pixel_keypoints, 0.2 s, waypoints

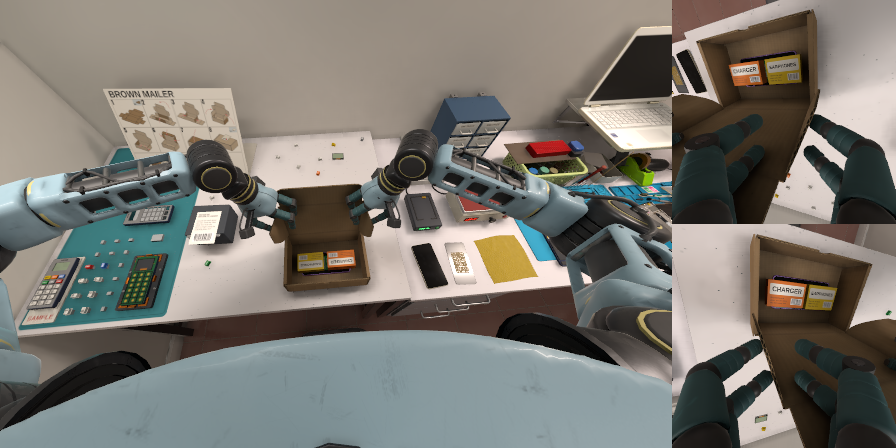R 66 -23 576, -33 44 83, -93 2 -38, 30, tips 18 -28 130, 19 18 129, -19 19 129, -19 -19 129. L -136 -10 566, 32 39 86, -95 11 31, 44, tips 19 31 131, 19 -29 131, -19 -29 131, -19 30 131. Base. Camera 1486, 0 -49 -87

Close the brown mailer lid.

R543452491525493485511488494t500505499i500501501m500501501r500500501 L421463494445500486461491500t500492499i500512498m500512498r500488498 B500500500
